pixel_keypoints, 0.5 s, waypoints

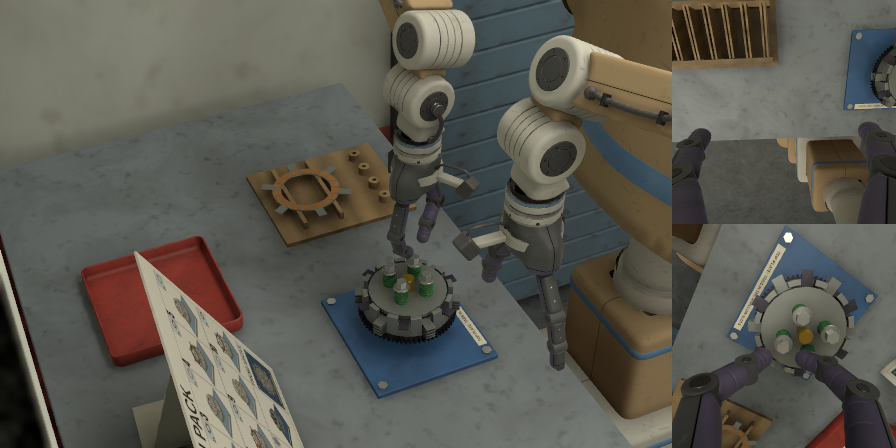R 106 23 1499, 3 76 64, -60 53 -60, 20, tips 0 -18 146, 0 18 147. L 207 99 1244, 3 77 64, -39 -58 71, 126, tips 0 75 146, 0 -74 147. Base. Camera 1128, -3 -77 -64

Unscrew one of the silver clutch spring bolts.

R578438511583534509570552513t500505500i500495500 L693507500652571500718695500 B500500500
